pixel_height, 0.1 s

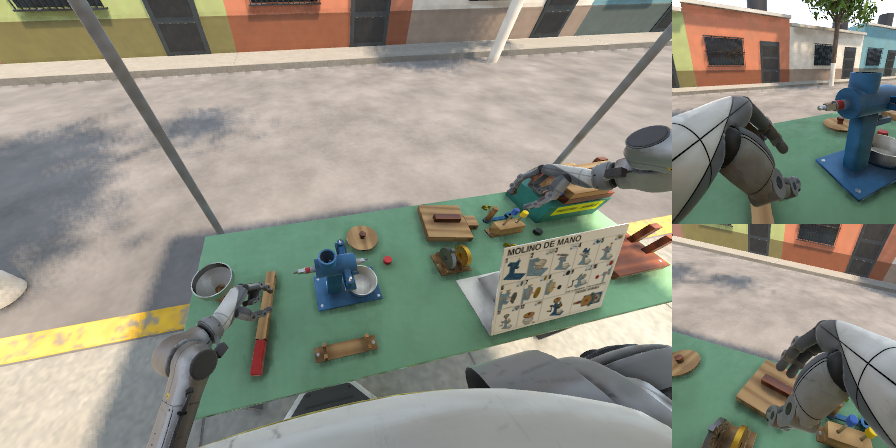R 539 442 487, -44 90 -1, -16 -7 98, 45, tips 14 20 134, 25 81 136, 7 81 135, -11 43 71. L -198 636 262, 62 72 30, 7 34 -94, 20, tips 14 -25 134, 17 -76 135, 7 -47 80, -10 -43 71. Base. Head -12 49. Camera 758, 0 75 66, 100 0 0

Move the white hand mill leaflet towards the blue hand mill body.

R545202325478497491497t500499500i500498500m500499500r500500501 L267299122500500500501t500500500i500500500m500500500r500500500 B500500500 E500500
